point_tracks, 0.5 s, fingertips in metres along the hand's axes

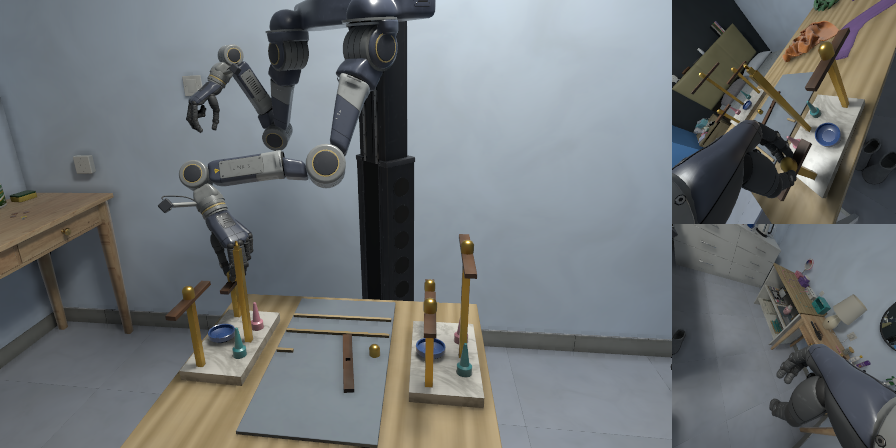R -408 -306 1518, 5 94 35, -84 23 -49, 30, tips 15 24 125, 24 70 126, 7 69 125, -10 40 66, -21 39 59. L -240 111 1102, 5 94 34, -73 -20 66, 16, tips 15 -31 125, 24 -63 126, 7 -62 126, -10 -40 65, -21 -39 59. Base. Camera 605, -5 -94 -34
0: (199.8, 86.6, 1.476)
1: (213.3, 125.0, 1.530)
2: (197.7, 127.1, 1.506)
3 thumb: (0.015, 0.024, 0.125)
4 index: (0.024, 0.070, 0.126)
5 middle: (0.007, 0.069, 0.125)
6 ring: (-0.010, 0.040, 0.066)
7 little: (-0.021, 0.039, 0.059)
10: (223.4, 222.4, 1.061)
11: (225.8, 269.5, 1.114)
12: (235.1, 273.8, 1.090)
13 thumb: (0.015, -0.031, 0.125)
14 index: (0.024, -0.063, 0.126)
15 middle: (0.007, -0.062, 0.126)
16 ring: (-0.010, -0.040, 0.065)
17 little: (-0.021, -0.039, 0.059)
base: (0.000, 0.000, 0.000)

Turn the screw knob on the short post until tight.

0: (200.0, 86.5, 1.476)
1: (213.5, 124.9, 1.530)
2: (197.9, 127.0, 1.505)
4 index: (0.023, 0.070, 0.126)
5 middle: (0.006, 0.069, 0.125)
7 little: (-0.022, 0.039, 0.060)
10: (223.7, 222.9, 1.062)
11: (232.5, 270.1, 1.112)
12: (229.1, 274.1, 1.093)
13 thumb: (0.016, -0.046, 0.120)
14 index: (0.023, -0.055, 0.123)
15 middle: (0.006, -0.054, 0.122)
16 ring: (-0.009, -0.040, 0.059)
17 little: (-0.021, -0.039, 0.054)
